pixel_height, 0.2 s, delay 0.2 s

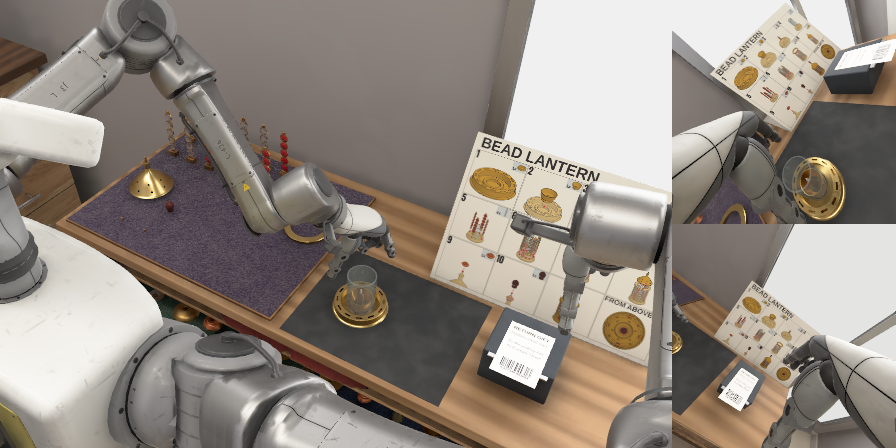R 318 618 567, 0 100 0, 50 1 86, 104, tips 9 -10 133, 25 112 135, 6 113 135, -11 113 131. L 62 825 817, 0 100 5, -87 2 -49, 73, tips 9 10 133, 16 -112 134, 7 -47 81, -11 -43 71. Base. Camera 939, 1 67 75, 100 -2 0

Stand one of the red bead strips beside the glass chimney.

R572290322t500500500i500500500m500500500r500500500 L346242123500492500480t503484501i500513501m500500500r500500499 B500500500
